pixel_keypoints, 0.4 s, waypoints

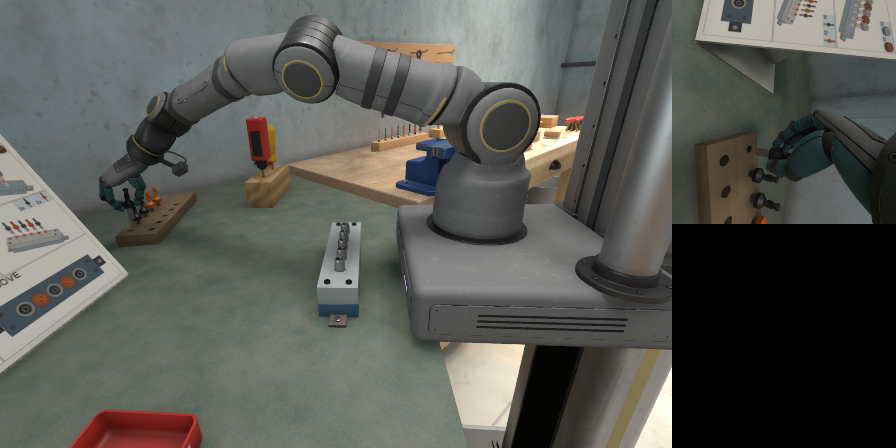R -431 -44 697, -24 64 73, -83 25 -50, 16, tips 13 24 105, 20 52 106, 6 52 105. Base. Camera 1167, -4 -92 -39

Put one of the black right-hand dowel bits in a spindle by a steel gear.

R312389434342458445330460466t501507498i499496499m499497499 B500500500
